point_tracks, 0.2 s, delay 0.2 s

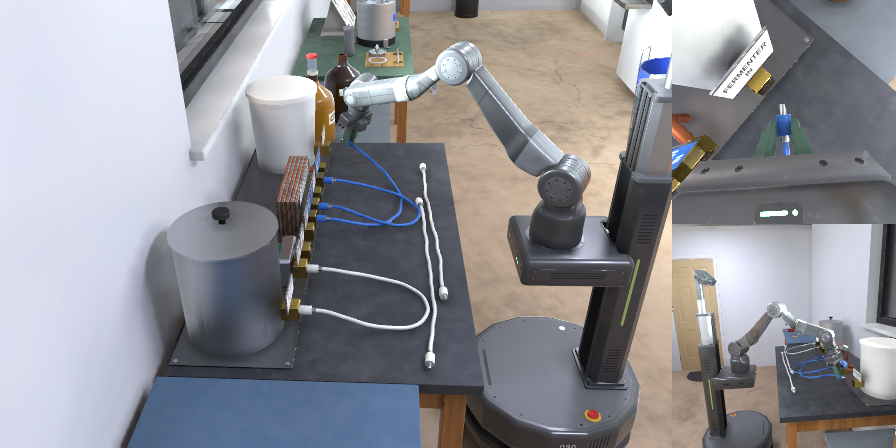R 42 -282 2211, -23 68 70, 74 -34 58, 19. Base. Camera 1020, -3 -85 -53
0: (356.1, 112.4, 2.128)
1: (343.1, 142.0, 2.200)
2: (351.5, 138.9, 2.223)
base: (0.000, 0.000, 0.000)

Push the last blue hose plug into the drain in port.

0: (358.1, 117.6, 2.081)
1: (345.7, 148.5, 2.149)
2: (348.7, 146.3, 2.164)
